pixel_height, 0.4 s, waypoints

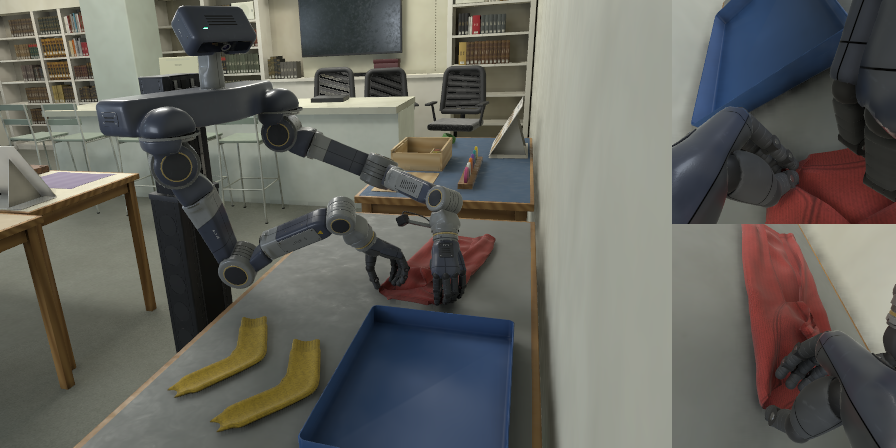R 93 566 1195, 4 100 3, 88 -5 48, 29, tips 15 25 124, 21 71 125, 4 67 125, -13 70 122, -28 70 109. L 216 584 1121, 0 100 3, 12 -3 99, 0, tips 15 -37 124, 21 -50 125, 2 -47 125, -12 -47 121, -28 -48 110. Base. Camera 599, -2 32 95, 100 5 0

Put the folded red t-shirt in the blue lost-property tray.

R382279035500519499505t500497500i500500500m501505500r500501500l501504499 L439300011500500500500t504467484i497520490m503507496r500499500l500500500 B500500500
